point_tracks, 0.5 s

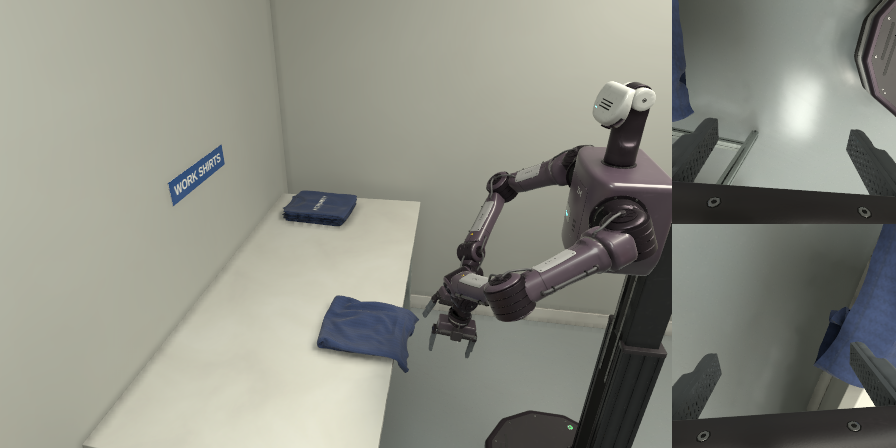R 371 334 1684, -41 78 47, -90 -26 -35, 105. L 361 401 1491, -11 86 49, 98 18 -10, 105. Base. Camera 1909, -4 -88 -47
0: (455.7, 291.9, 1.627)
1: (452.2, 318.9, 1.705)
2: (423.6, 312.2, 1.662)
10: (456.9, 320.1, 1.432)
11: (467.9, 352.8, 1.485)
12: (428.6, 344.8, 1.498)
base: (0.000, 0.000, 0.000)

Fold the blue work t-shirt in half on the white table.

0: (459.8, 299.1, 1.638)
1: (447.7, 325.7, 1.713)
2: (423.0, 310.7, 1.669)
10: (460.2, 330.3, 1.438)
11: (455.6, 362.6, 1.503)
12: (421.9, 344.9, 1.495)
